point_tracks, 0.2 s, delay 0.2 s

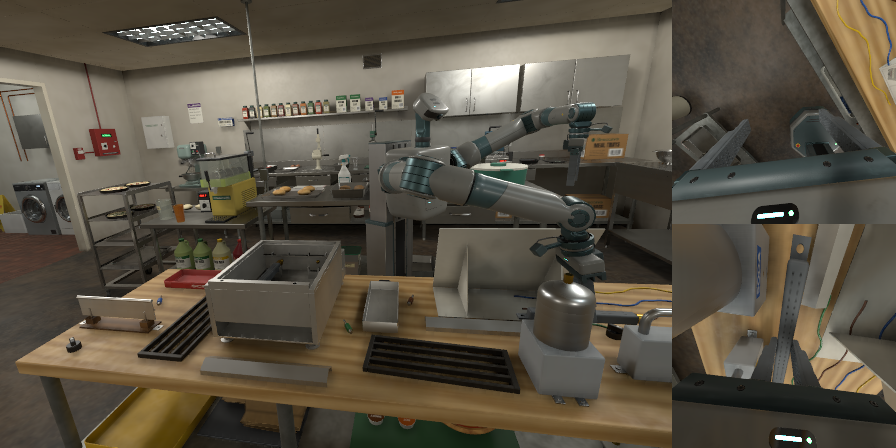R 607 218 797, 29 93 22, 19 -28 94, 26. L 950 -176 1319, 6 96 28, -63 25 -73, 128. Base. Camera 553, -6 -96 -27
0: (578.5, 268.1, 0.770)
1: (590.0, 317.8, 0.775)
2: (580.1, 307.6, 0.818)
10: (575.6, 148.7, 1.286)
11: (569.2, 182.1, 1.265)
12: (572.9, 176.5, 1.373)
base: (0.000, 0.000, 0.000)

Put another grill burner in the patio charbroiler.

0: (579.2, 261.5, 0.766)
1: (588.1, 308.6, 0.782)
2: (583.6, 304.3, 0.801)
10: (575.4, 148.7, 1.286)
11: (569.1, 182.0, 1.265)
12: (572.8, 176.5, 1.374)
base: (0.000, 0.000, 0.001)
